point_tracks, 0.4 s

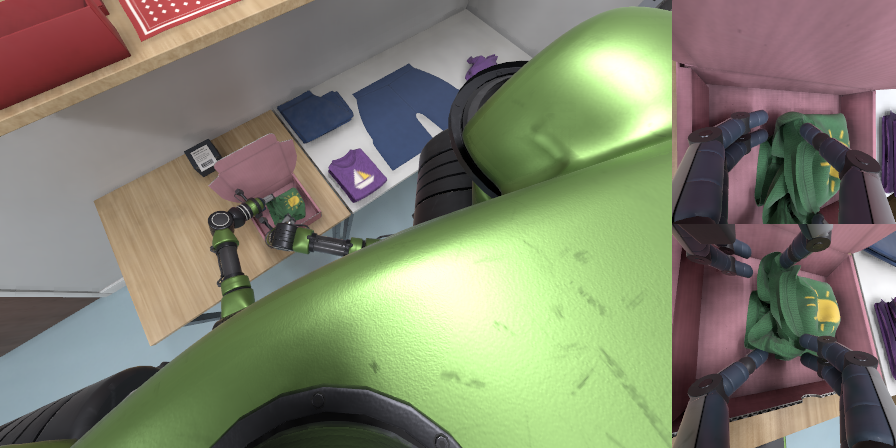R -210 -4 898, -2 -39 92, 75 -62 -24, 34, tips 0 -26 145, 12 25 147, -12 25 147. L -288 -87 925, 11 -24 96, 81 -55 -23, 34, tips 0 26 145, 12 -26 146, -12 -25 146. Base. Camera 1709, 0 -31 -95
0: (276.3, 235.3, 0.788)
1: (278.1, 226.3, 0.905)
2: (287.5, 217.9, 0.892)
3: (0.000, -0.026, 0.145)
4: (0.012, 0.025, 0.147)
5: (-0.012, 0.025, 0.147)
10: (251.6, 206.9, 0.809)
11: (270.1, 198.2, 0.919)
12: (260.4, 205.7, 0.931)
13: (0.000, 0.026, 0.145)
14: (0.012, -0.026, 0.146)
15: (-0.012, -0.025, 0.146)
base: (0.000, 0.000, 0.000)

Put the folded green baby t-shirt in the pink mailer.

0: (275.2, 234.8, 0.778)
1: (276.7, 225.9, 0.895)
2: (286.3, 217.5, 0.883)
5: (-0.012, 0.025, 0.146)
10: (250.6, 205.9, 0.800)
11: (269.1, 197.6, 0.910)
12: (259.1, 205.1, 0.922)
14: (0.012, -0.026, 0.147)
